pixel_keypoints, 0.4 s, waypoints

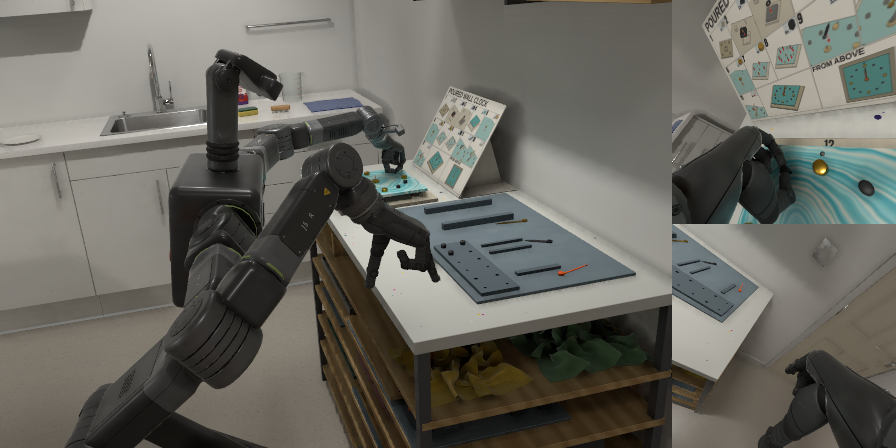R 110 87 1040, 7 93 36, 99 -10 6, 65, tips 15 -9 124, 15 99 126, 7 44 74, -10 40 66, -21 39 60. L 190 -164 2080, 8 93 36, -63 32 -71, 2, tips 17 -34 106, 19 -57 107, 7 -45 62, -10 -43 56, -22 -42 51. Base. Camera 645, -7 -93 -36

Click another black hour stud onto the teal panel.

R564475500543582500591574500t500500500i500504499m500500499r500500499l500500500 L556372501556427502558425499t501494497i501507496m500500500r500500500l500500500 B500500500
